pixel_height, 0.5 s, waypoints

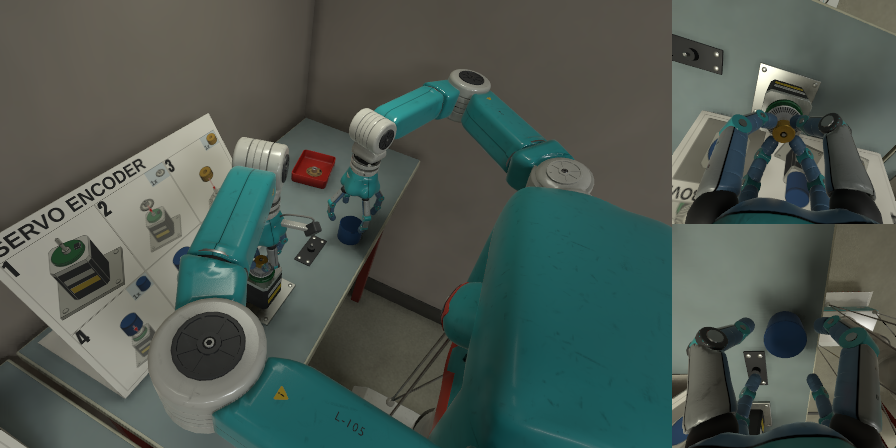R 122 564 624, 0 100 -1, 33 -1 -94, 85, tips 0 -49 123, 49 0 123, 0 49 123, -49 0 123. L -63 533 436, 0 100 0, 59 0 -80, 23, tips 0 18 122, 19 0 123, 0 -18 123, -17 0 122. Base. Camera 644, 10 69 71, 99 -14 0

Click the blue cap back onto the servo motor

R351222048499500500501t500500500i500500500m500500500r499500500 L253252156500496500537t500519501i518500500m500482501r480500501 B500500500
